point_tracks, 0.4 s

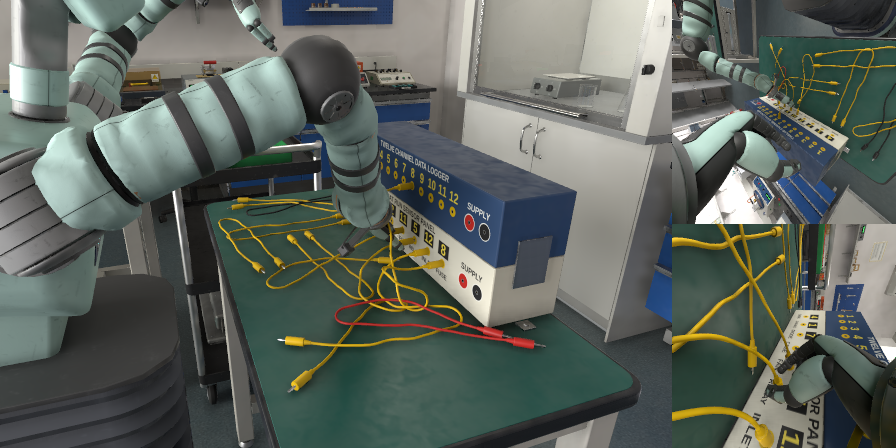R 117 35 950, 63 61 48, -25 -43 87, 11, tips 13 23 104, 13 57 106, 5 37 59. L -137 -381 1035, 51 46 72, -32 -68 66, 8, tips 12 -25 104, 13 -54 105, 6 -37 63. Base. Camera 458, -1 -92 -39
0: (357.4, 202.0, 0.892)
1: (398.2, 244.7, 0.937)
2: (392.5, 237.3, 0.964)
3: (0.013, 0.023, 0.104)
4: (0.013, 0.057, 0.106)
5: (0.005, 0.037, 0.059)
10: (232.2, -2.7, 0.949)
11: (268.6, 39.6, 1.045)
12: (271.6, 45.4, 1.026)
13: (0.012, -0.025, 0.104)
14: (0.013, -0.054, 0.105)
15: (0.006, -0.037, 0.063)
base: (0.000, 0.000, 0.000)

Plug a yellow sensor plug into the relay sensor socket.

0: (355.8, 201.7, 0.893)
1: (397.0, 244.9, 0.935)
2: (391.7, 237.4, 0.963)
3: (0.012, 0.022, 0.104)
4: (0.013, 0.056, 0.106)
5: (0.005, 0.036, 0.063)
10: (232.4, -2.7, 0.948)
11: (268.7, 39.5, 1.044)
12: (271.8, 45.5, 1.026)
13: (0.012, -0.024, 0.105)
15: (0.005, -0.037, 0.062)
